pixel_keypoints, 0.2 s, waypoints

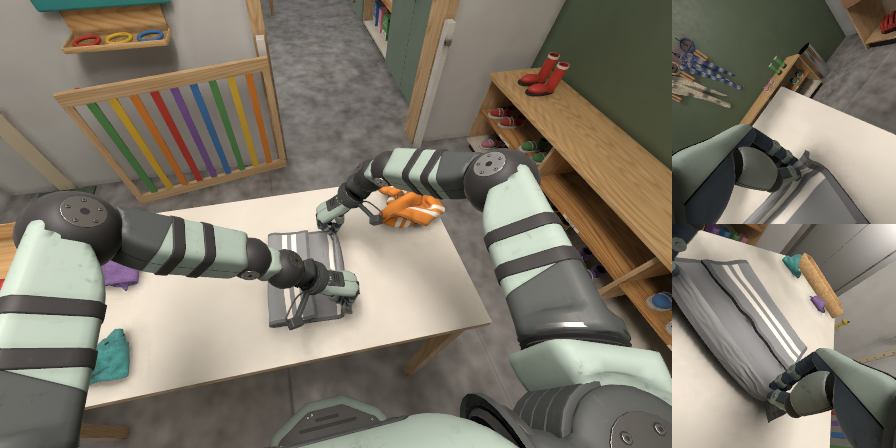R -13 17 791, 3 55 83, -99 15 -6, 0, tips 13 31 105, 18 42 106, 6 43 106, -10 39 102. L 22 172 678, 10 56 82, -98 17 0, 0, tips 12 -31 105, 18 -43 106, 4 -42 105, -11 -39 102. Base. Head -12 54. Camera 690, 0 -59 -81

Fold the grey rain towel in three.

R481463475492503480485505482t503530484i497482491m498490494r500500500 L493576476497611479506608478t505469484i498519491m500508495r500500500 B500500500
